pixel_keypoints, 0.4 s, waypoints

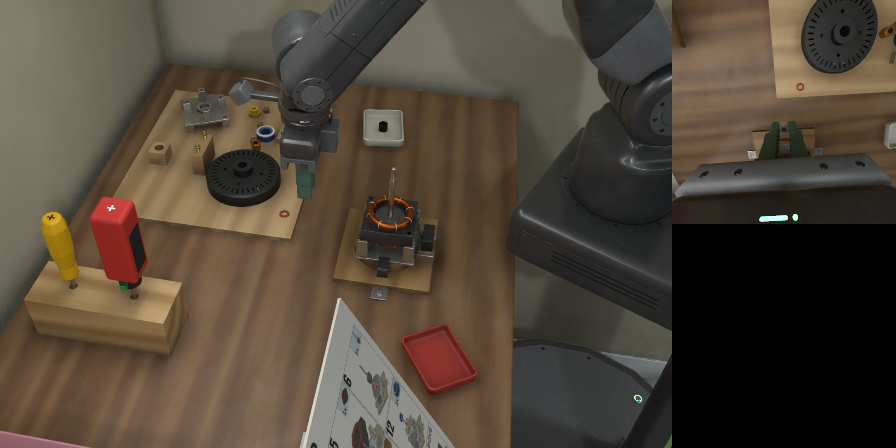R -43 -55 1089, -1 71 70, 16 -69 70, 13. Camera 1633, 1 -71 -70

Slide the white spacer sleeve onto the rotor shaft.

R566263410558389417560369416
